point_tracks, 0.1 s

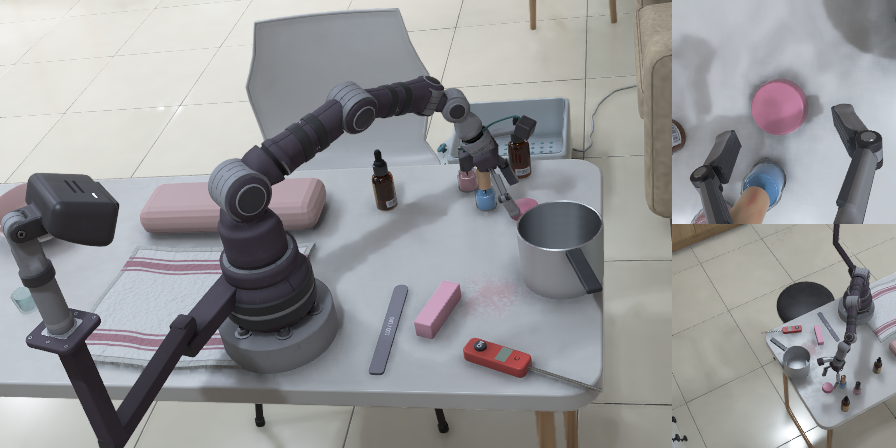R 277 -47 1527, 55 67 50, -11 65 -76, 68. Camera 908, -19 -81 -56
0: (475.0, 138.1, 1.467)
1: (510.8, 175.9, 1.560)
2: (512.4, 210.8, 1.493)

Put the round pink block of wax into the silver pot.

0: (479.4, 138.3, 1.465)
1: (512.1, 174.7, 1.562)
2: (519.4, 208.9, 1.494)
